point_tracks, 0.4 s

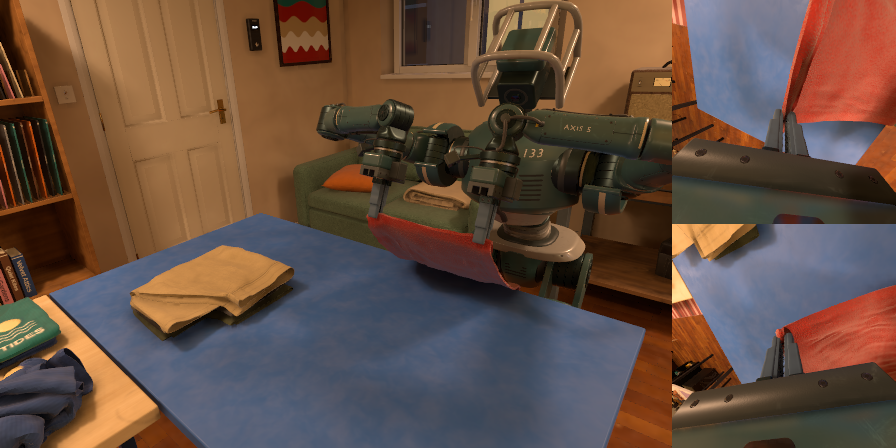R 86 -25 920, -20 98 9, 62 6 78, 4. L 264 24 773, -20 98 8, 63 6 77, 5. Base. Camera 1311, -6 -93 -37
0: (386.1, 156.7, 0.909)
1: (371.4, 211.1, 0.910)
2: (377.6, 212.0, 0.929)
10: (495.4, 171.3, 0.763)
11: (482.7, 236.6, 0.783)
12: (477.6, 236.0, 0.763)
base: (0.000, 0.000, 0.000)

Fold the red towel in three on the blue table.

0: (382.3, 162.0, 0.904)
1: (368.4, 216.9, 0.907)
2: (373.6, 217.4, 0.923)
10: (492.1, 177.9, 0.758)
11: (479.6, 243.4, 0.779)
12: (474.0, 243.1, 0.758)
